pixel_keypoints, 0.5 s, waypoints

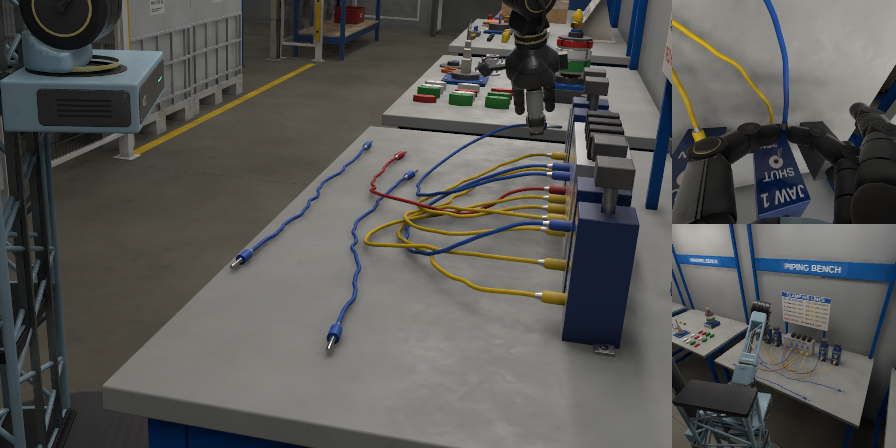R 397 -193 1678, 18 82 54, 16 -57 81, 6, tips 0 -17 158, 30 94 176, 0 13 160, -30 95 176. Base. Camera 1293, 4 -94 -33

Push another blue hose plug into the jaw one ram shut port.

R702273497706359499705352496t500514491i500501500m500480489r500500500 B500500501
